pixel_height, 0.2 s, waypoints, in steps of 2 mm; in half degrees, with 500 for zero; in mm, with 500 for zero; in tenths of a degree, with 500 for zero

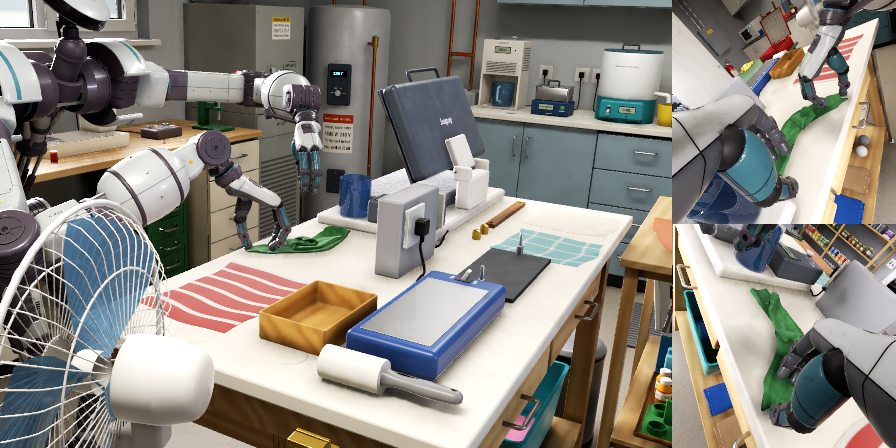R -156 516 1593, 2 100 0, 99 -1 17, 36, tips 21 28 153, 30 85 155, 6 85 154. L -63 428 1813, 4 99 -14, -26 14 95, 34, tips 21 -31 154, 30 -86 155, 6 -86 154. Base. Camera 1417, 1 28 96, 100 -4 0

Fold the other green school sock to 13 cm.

R264243447500500500481t501509500i500489500m500489500 L304184494500500500499t500500500i500500500m500499500 B500500500
